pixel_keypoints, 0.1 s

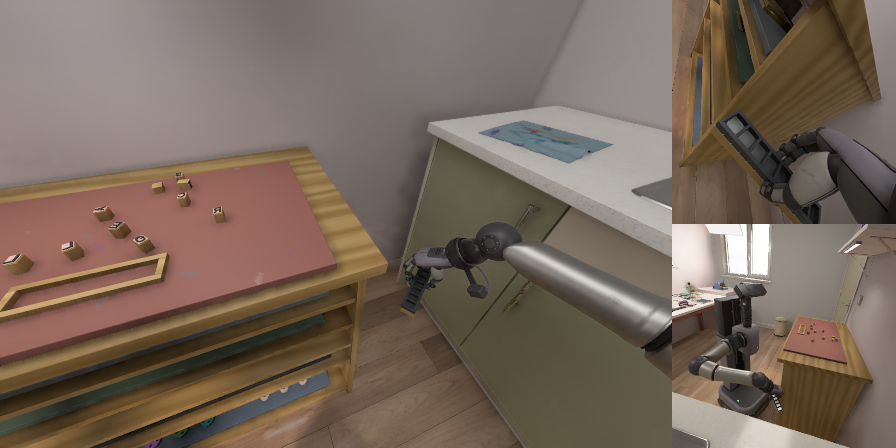R 202 138 567, 0 76 64, -84 -35 42, 27, tips 13 18 105, 20 58 105, 5 58 105, -8 36 47. Base. Head 0 40. Camera 1156, 0 -76 -64

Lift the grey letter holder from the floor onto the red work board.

R599515457592576468579566458t501512497i500495499m500495498r500499501 E500500
